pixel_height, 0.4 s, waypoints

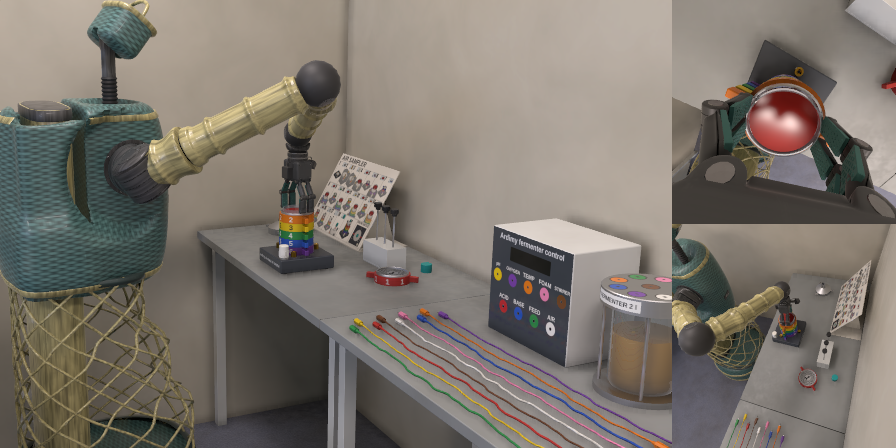R -111 591 2714, 0 100 0, 60 0 -80, 86. Base. Camera 780, 0 23 97, 100 -2 0

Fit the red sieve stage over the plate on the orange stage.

R296206189500500500510 B500500500
